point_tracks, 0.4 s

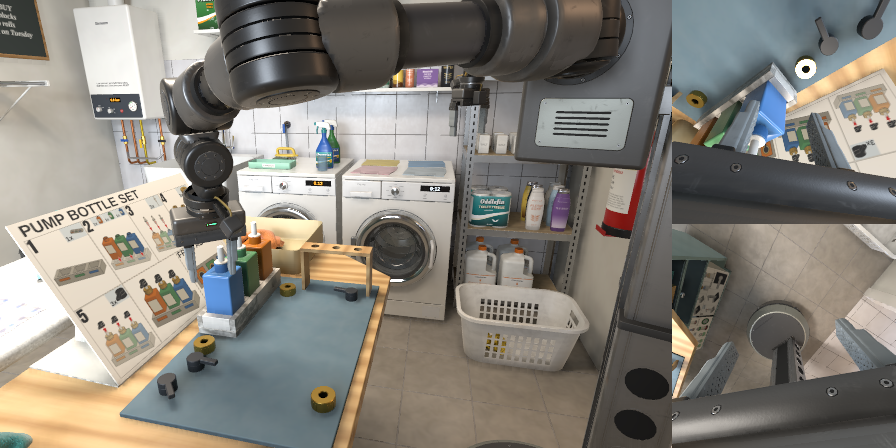R 395 -280 1199, 2 95 32, 86 -18 47, 110. L -215 81 699, -8 86 50, -89 16 -43, 54. Base. Camera 453, -1 -95 -32
0: (470.2, 87.5, 1.161)
1: (451.0, 131.3, 1.168)
2: (481.6, 128.3, 1.230)
10: (206.7, 208.7, 0.639)
11: (189.6, 273.7, 0.683)
12: (233.2, 264.8, 0.715)
base: (0.000, 0.000, 0.000)

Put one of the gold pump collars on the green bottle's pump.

0: (470.1, 87.6, 1.161)
1: (450.9, 131.3, 1.168)
2: (481.5, 128.4, 1.230)
10: (189.8, 250.2, 0.667)
11: (176.3, 318.2, 0.691)
12: (220.3, 308.5, 0.720)
